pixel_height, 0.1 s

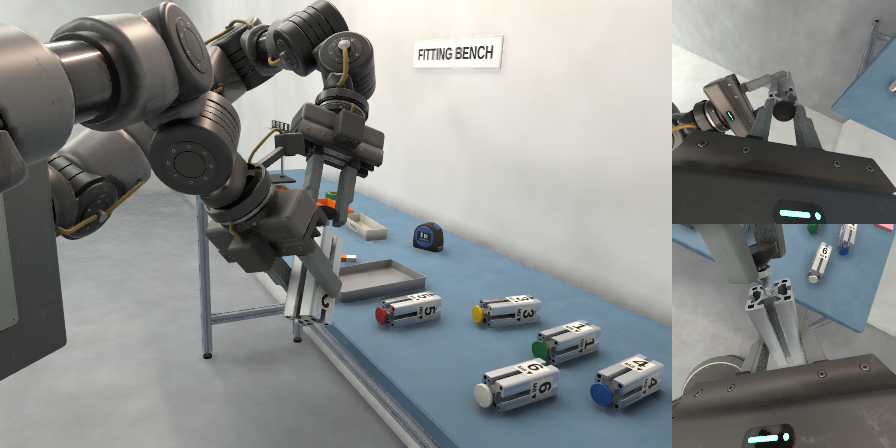R -21 225 583, 49 79 37, 82 -28 -49, 40. L -9 154 642, -12 77 -63, 90 35 26, 29. Camera 419, 1 26 97, 100 -2 0

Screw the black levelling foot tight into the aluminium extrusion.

R311284194500500500490 L324210265493549460497
